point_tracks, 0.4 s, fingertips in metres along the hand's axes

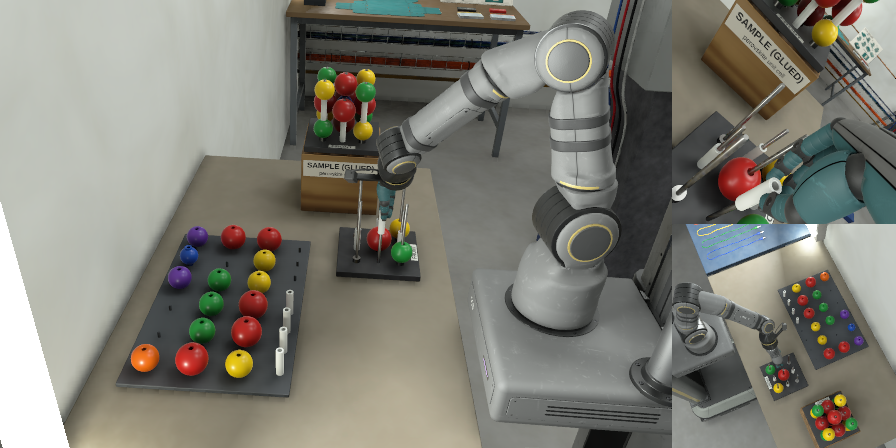R 95 -23 1204, -5 84 54, 13 -53 83, 3, tips 13 29 104, 18 50 106, 4 40 104. Base. Camera 747, 4 -85 -53
0: (389.7, 156.5, 1.139)
1: (383.1, 214.5, 1.195)
2: (383.9, 208.5, 1.214)
3 thumb: (0.013, 0.029, 0.104)
4 index: (0.018, 0.050, 0.106)
5 middle: (0.004, 0.040, 0.104)
base: (0.000, 0.000, 0.000)

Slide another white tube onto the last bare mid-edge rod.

0: (387.1, 186.6, 1.172)
1: (380.8, 241.4, 1.229)
2: (381.5, 235.7, 1.246)
3 thumb: (0.014, 0.034, 0.102)
4 index: (0.018, 0.044, 0.104)
